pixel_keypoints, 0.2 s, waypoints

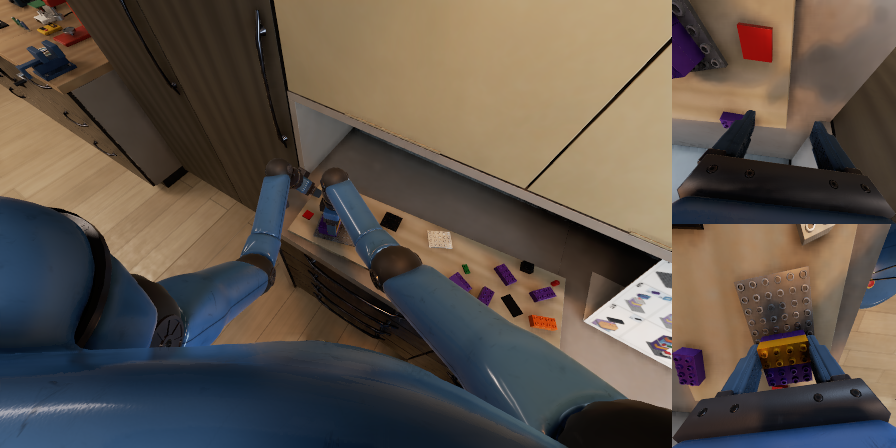R -4 -2 916, 0 51 86, -28 82 -49, 62. L -98 -132 978, 30 9 95, -81 -51 30, 77. Base. Camera 1596, 0 -51 -86

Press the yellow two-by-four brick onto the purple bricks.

R498469501501482504495515498 L458432504463436503483454503 B500500500
